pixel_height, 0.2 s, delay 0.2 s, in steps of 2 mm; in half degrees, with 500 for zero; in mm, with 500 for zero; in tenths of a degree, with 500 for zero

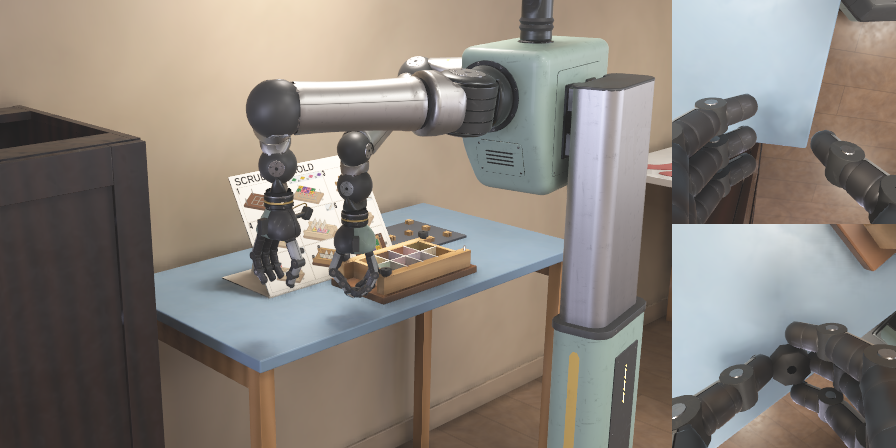R 37 735 1990, 0 100 0, 100 0 3, 21, tips 0 -16 143, 23 10 144, 0 23 148, -23 11 144. L -116 655 1842, 0 100 0, 72 0 -69, 36, tips 0 27 145, 23 -26 147, 0 -26 147, -23 -26 147. Base. Camera 1638, 0 28 96, 100 1 0

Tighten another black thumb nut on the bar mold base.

R381252482500453500486t500498500i500504501m500491497r500505502 L302256494500501500501t500500500i500500500m500499500r500500500 B500500500
